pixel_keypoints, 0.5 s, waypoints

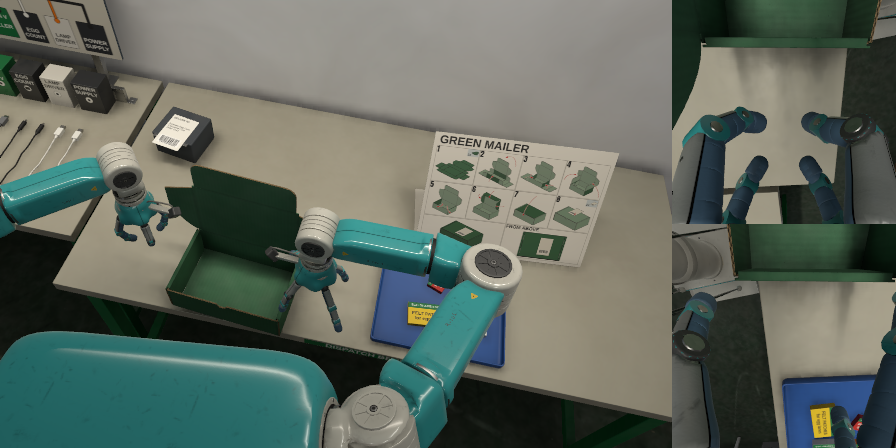R -44 139 1094, -6 58 81, 86 -38 33, 126, tips 0 -73 123, 96 0 109, 0 72 123, -96 0 108. L -410 17 1157, -6 57 82, 49 73 -47, 43, tips 0 28 123, 28 0 123, 0 -29 124, -28 0 123. Base. Camera 1983, 6 -57 -82

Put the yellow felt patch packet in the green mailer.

R480566522t500500500i500500500m500500500r500500500 L300472520318534520309506517t500500500i500500500m500500500r500500500 B500500500
